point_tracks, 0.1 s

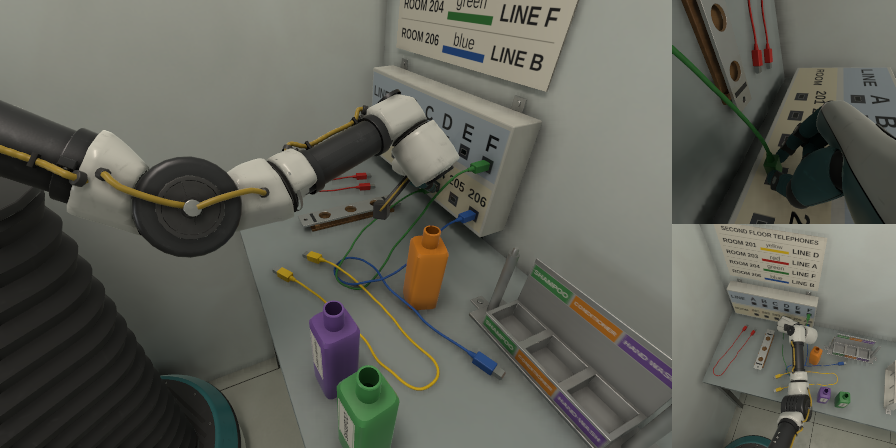R 185 -81 681, 61 32 72, -49 -57 66, 3, tips 15 34 124, 16 58 125, 7 45 63, -10 42 56, -22 42 51. Base. Camera 442, -2 -80 -60
0: (397.5, 156.2, 0.595)
1: (429.1, 186.4, 0.674)
2: (421.6, 180.9, 0.689)
3: (0.015, 0.034, 0.124)
4: (0.016, 0.058, 0.125)
5: (0.007, 0.045, 0.063)
6: (-0.010, 0.042, 0.056)
7: (-0.022, 0.042, 0.051)
base: (0.000, 0.000, 0.000)

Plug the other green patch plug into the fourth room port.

0: (398.2, 155.9, 0.596)
1: (429.2, 185.6, 0.676)
2: (422.6, 180.9, 0.689)
3: (0.019, 0.064, 0.111)
4: (0.022, 0.030, 0.111)
6: (-0.010, 0.043, 0.056)
